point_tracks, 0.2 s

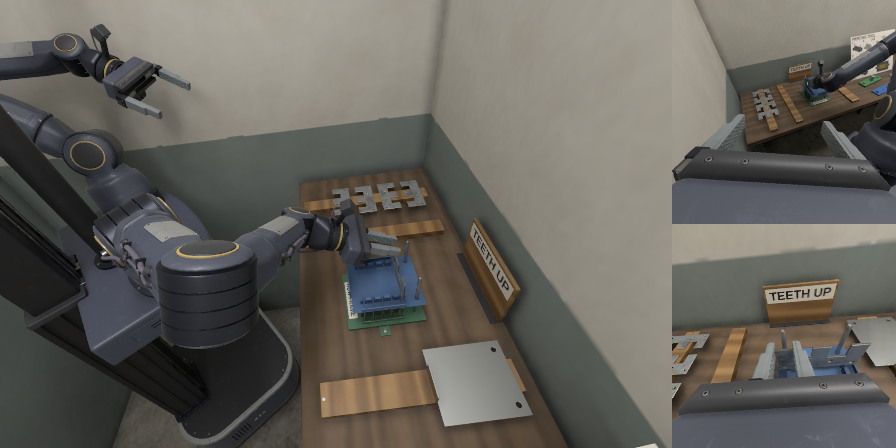R 127 49 691, 93 18 30, 9 69 -71, 24. L -388 -296 725, 91 39 10, -27 78 -56, 110. Base. Camera 1508, -8 -71 -70
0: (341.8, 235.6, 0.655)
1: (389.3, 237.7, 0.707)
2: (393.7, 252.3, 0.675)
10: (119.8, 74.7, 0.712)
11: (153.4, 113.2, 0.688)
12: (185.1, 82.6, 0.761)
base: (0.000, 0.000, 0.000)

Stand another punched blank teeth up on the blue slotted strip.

0: (342.0, 238.9, 0.661)
1: (390.2, 244.6, 0.705)
2: (392.2, 251.2, 0.690)
10: (119.7, 74.8, 0.712)
11: (153.4, 113.3, 0.688)
12: (185.1, 82.6, 0.761)
